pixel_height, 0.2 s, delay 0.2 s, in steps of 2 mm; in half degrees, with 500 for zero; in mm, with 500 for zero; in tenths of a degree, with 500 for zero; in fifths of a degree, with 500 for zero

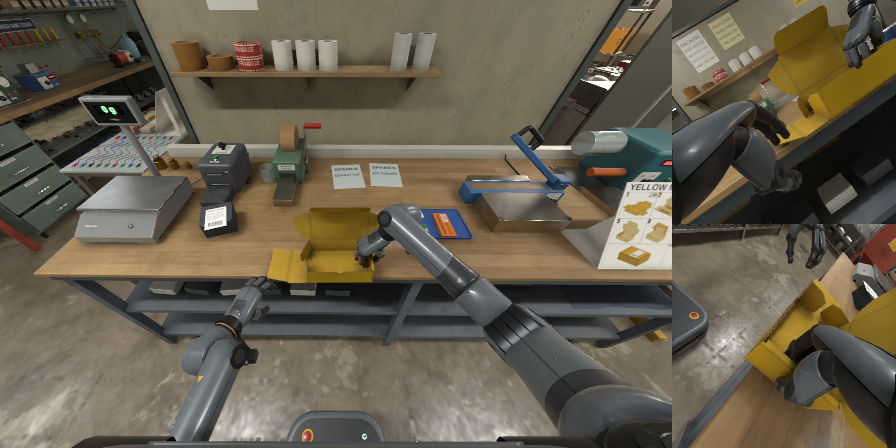R 120 642 445, 15 99 6, -99 15 -8, 4, tips 16 40 121, 25 60 122, 6 60 121, -14 60 120. L -207 645 317, 22 83 52, -14 55 -82, 50, tips 17 -14 123, 27 -79 125, 6 -81 125, -16 -80 121. Base. Head 0 46. Camera 1536, 0 71 70, 100 0 0

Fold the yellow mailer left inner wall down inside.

R370264439498499499497t506532482i498482493m500497499r500497499 L266291461482508481501t500500500i500500500m500500500r500500500 B500500500
